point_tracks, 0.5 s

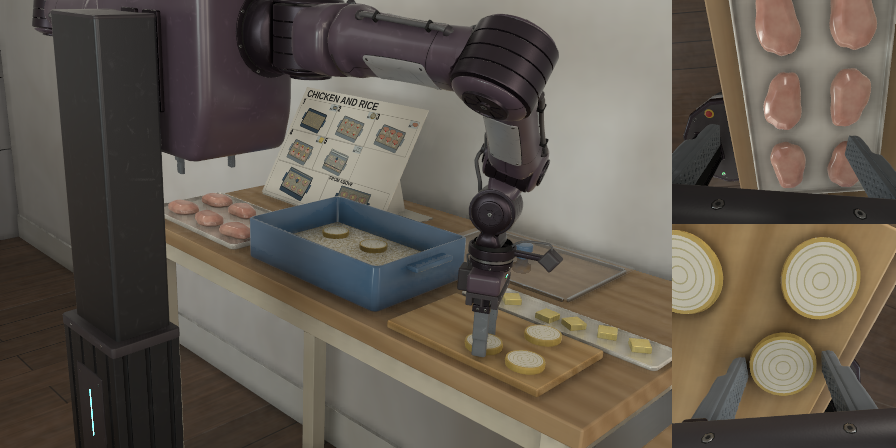R 227 174 1179, -2 95 31, -37 28 -89, 64. L -288 -132 1712, -2 95 32, 84 -16 52, 110. Base. Camera 560, 2 -95 -31
0: (489.9, 263.6, 1.142)
1: (488.4, 325.7, 1.216)
2: (477.6, 348.5, 1.142)
10: (203.8, 110.1, 1.674)
11: (232.3, 160.3, 1.746)
12: (178.2, 167.3, 1.678)
base: (0.000, 0.000, 0.000)

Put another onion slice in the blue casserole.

0: (490.0, 255.6, 1.139)
1: (487.8, 319.7, 1.209)
2: (478.4, 339.1, 1.144)
10: (203.9, 110.1, 1.674)
11: (232.4, 160.4, 1.746)
12: (178.4, 167.3, 1.678)
